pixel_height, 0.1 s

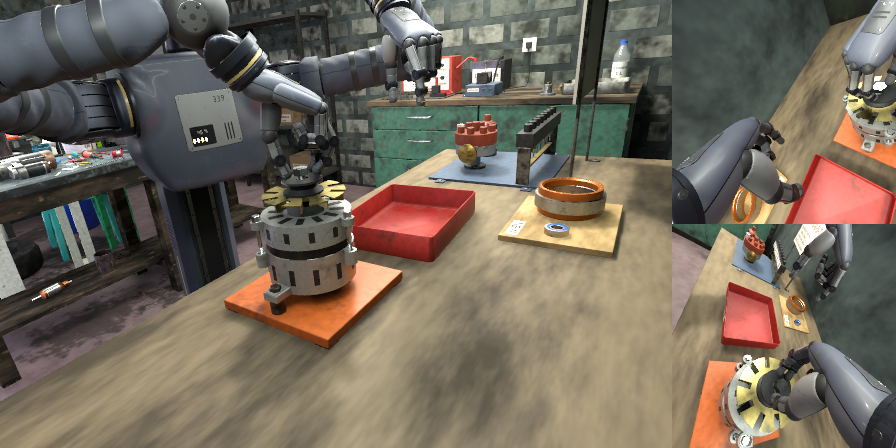R -63 139 574, 0 100 0, 91 0 41, 27, tips 15 26 124, 24 68 125, 6 68 125, -10 40 66, -21 40 59. L 108 71 709, 0 100 0, -40 0 92, 45, tips 15 -6 125, 15 -87 125, 6 -44 74, -10 -40 66, -21 -39 60. Camera 345, -3 37 93, 100 9 0

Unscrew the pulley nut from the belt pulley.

R300165207500545500499t500500500i500500501m500499500r500500500l500500500 L406095274t500500500i500500500m500500500r500499500l501500500
